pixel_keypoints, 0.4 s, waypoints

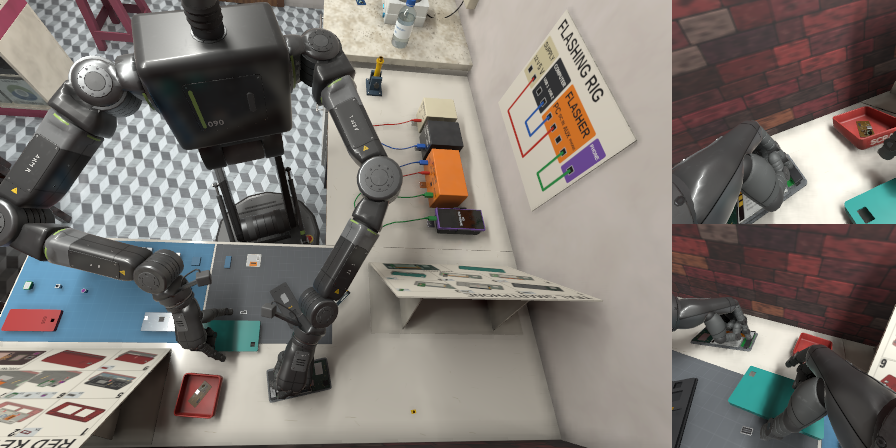R -267 266 724, 42 40 81, -1 90 -44, 63, tips 15 -6 125, 15 100 125, 6 43 74, -10 40 66, -22 39 60. L -145 369 704, -49 60 63, -2 -74 68, 0, tips 21 -44 80, 18 -47 124, 6 -43 74, -10 -41 67, -22 -38 60. Base. Camera 825, 9 -42 -90

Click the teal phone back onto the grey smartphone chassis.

R348655500392640498386689503t500500500i500500500m500500500r500500499l500500500 L458711517439726516438740516t501499501i500499501m500500500r500500501l500500500 B500500500
